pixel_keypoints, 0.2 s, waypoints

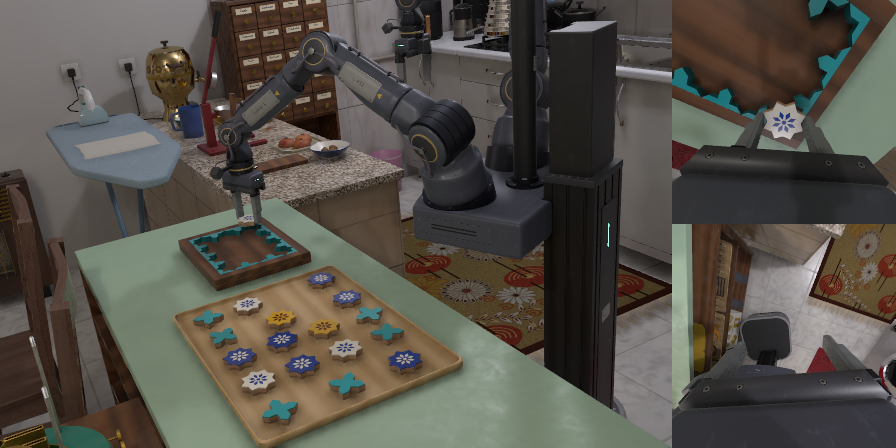R 221 -398 1979, 11 93 36, 63 -35 69, 110. L -226 -21 1846, 11 93 36, -76 -16 63, 56. Base. Camera 694, -11 -92 -36

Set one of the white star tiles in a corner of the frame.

R575220500 L405423502404485501422491504 B500500500
